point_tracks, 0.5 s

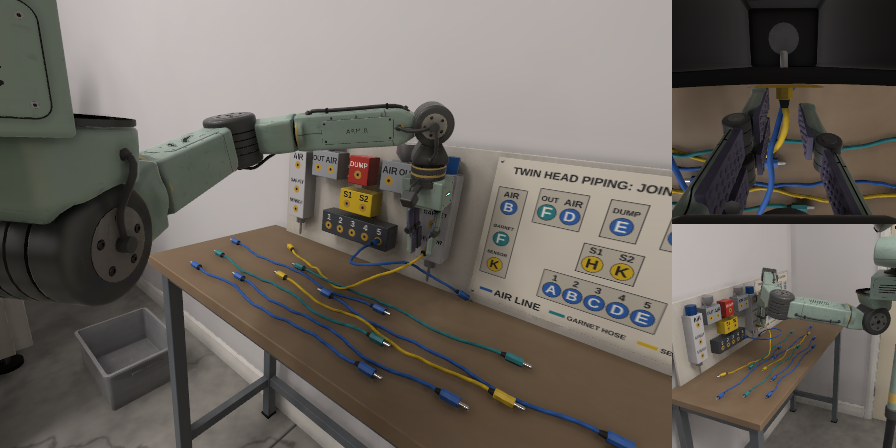R 182 42 675, 5 90 44, 77 25 -59, 24. Base. Camera 353, 8 -95 -29
0: (425.7, 189.2, 0.622)
1: (412.0, 240.0, 0.688)
2: (431.2, 245.9, 0.662)
base: (0.000, 0.000, 0.000)

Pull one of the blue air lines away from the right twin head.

0: (435.7, 188.3, 0.562)
1: (407.2, 241.6, 0.634)
2: (447.3, 247.9, 0.614)
